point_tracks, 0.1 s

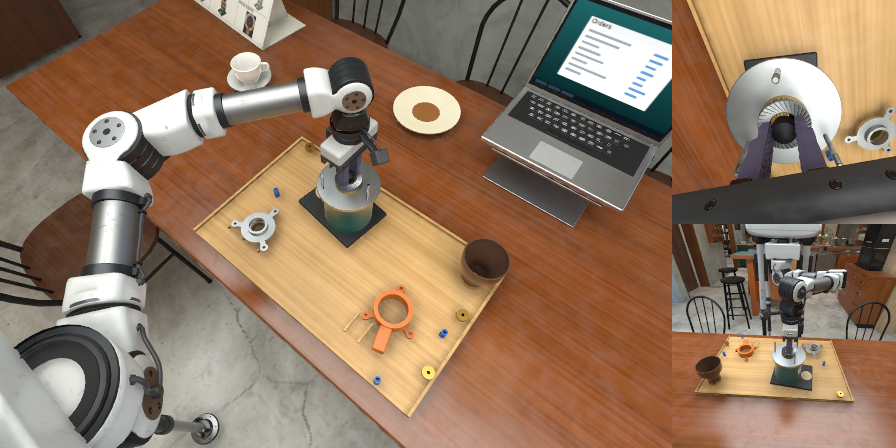R 27 -102 794, 2 51 86, -65 66 -37, 24. Base. Camera 1537, -2 -51 -86
0: (348.7, 131.9, 0.691)
1: (354.7, 166.8, 0.802)
2: (341.0, 179.8, 0.786)
base: (0.000, 0.000, 0.000)

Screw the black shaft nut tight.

0: (348.6, 131.8, 0.691)
1: (354.6, 168.4, 0.800)
2: (341.7, 178.6, 0.787)
